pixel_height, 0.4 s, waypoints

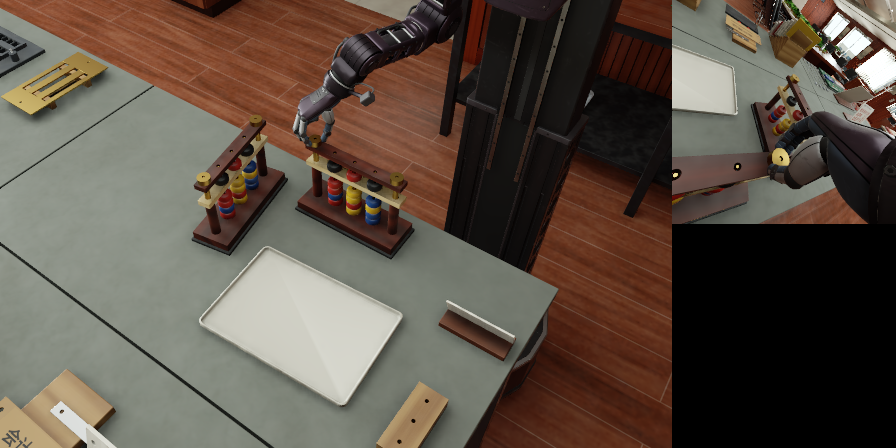R -51 865 1001, 0 100 -1, -97 0 -26, 20, tips 14 24 104, 20 56 105, 5 57 105, -8 35 48, -18 35 43. Base. Camera 1061, -1 75 66, 100 1 0

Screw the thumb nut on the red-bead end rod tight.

R315137196501541500485t500506498i500495499m500494498r499501500l501499500 B500500500
